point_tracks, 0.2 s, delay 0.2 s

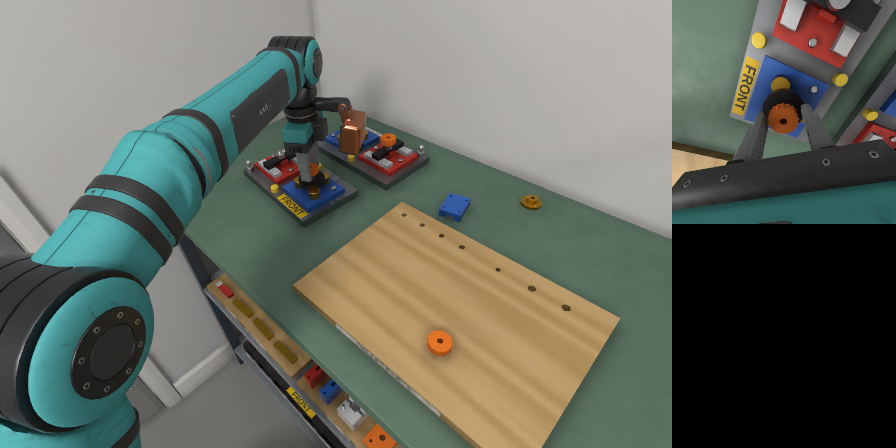R -55 -119 839, 8 73 68, 26 -67 69, 44. Camera 560, -8 -73 -68
0: (301.3, 115.6, 0.758)
1: (304.3, 176.0, 0.817)
2: (313.6, 158.9, 0.861)

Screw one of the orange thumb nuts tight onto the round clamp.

0: (301.2, 116.2, 0.757)
1: (318.9, 173.3, 0.820)
2: (299.6, 162.0, 0.857)
